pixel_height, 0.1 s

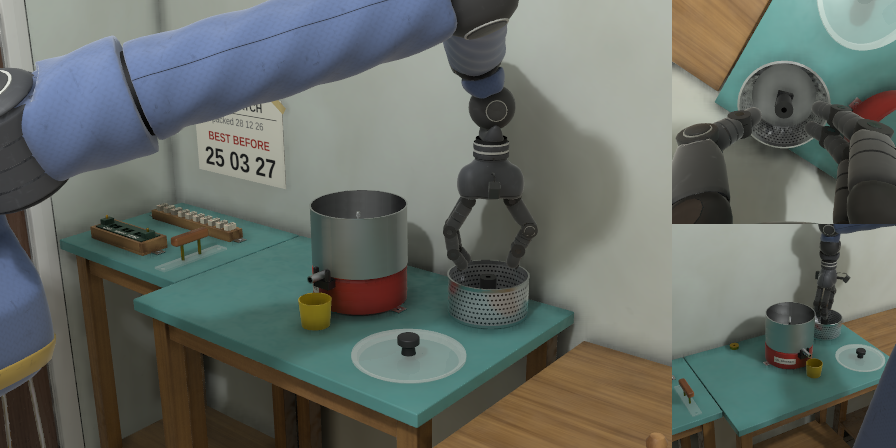R 248 575 1514, 0 100 -1, -99 0 13, 63, tips 0 -42 177, 15 46 178, -15 41 178. Camera 684, -1 32 95, 100 3 0

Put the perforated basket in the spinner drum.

R489267087500500500478t500512500i500488500m500488500
